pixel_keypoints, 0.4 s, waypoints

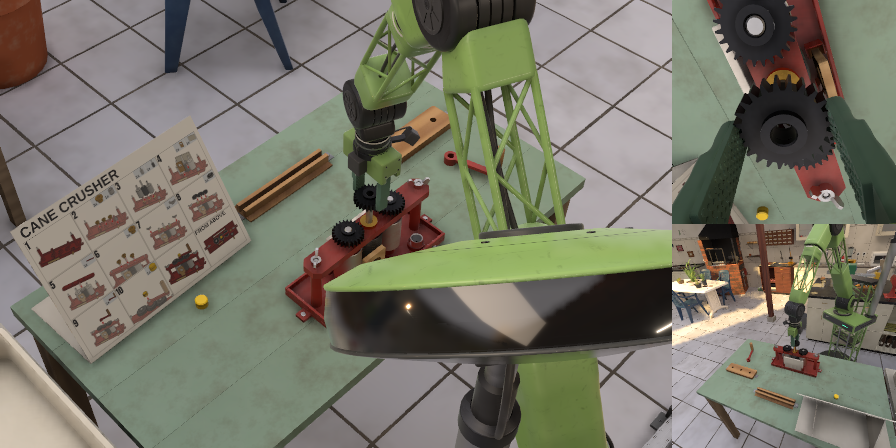R 64 -52 1780, -1 67 74, 63 58 -52, 56. Base. Camera 1499, 1 -67 -74

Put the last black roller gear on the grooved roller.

R535391501522446499544474503 B500500500
